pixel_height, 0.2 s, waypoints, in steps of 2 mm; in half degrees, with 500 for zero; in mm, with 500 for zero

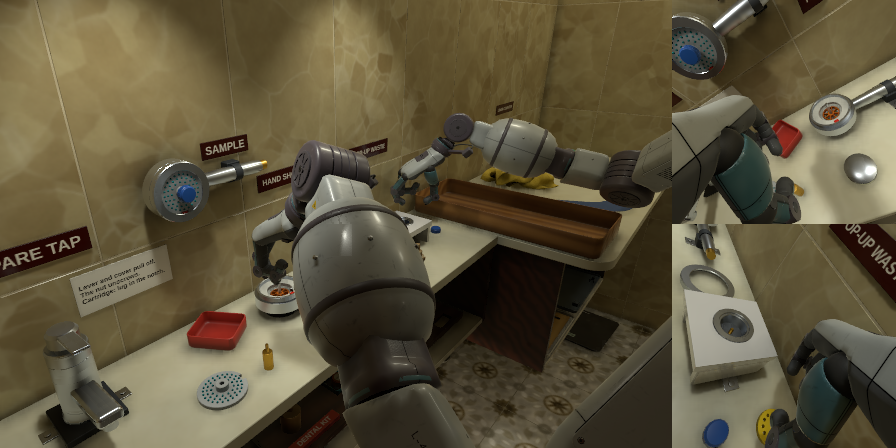R 226 471 1252, -1 99 10, -100 0 -4, 33, tips 24 22 137, 24 95 139, 9 55 93. L -91 395 650, 0 100 -1, 81 -1 -59, 19, tips 24 -30 133, 25 -86 136, 8 -54 93. Camera 1348, -1 39 92, 100 2 0

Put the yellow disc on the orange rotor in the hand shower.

R417208423501499500499t500500500i500500500m500500500 L285288476500500500501t500500500i500500500m500500499
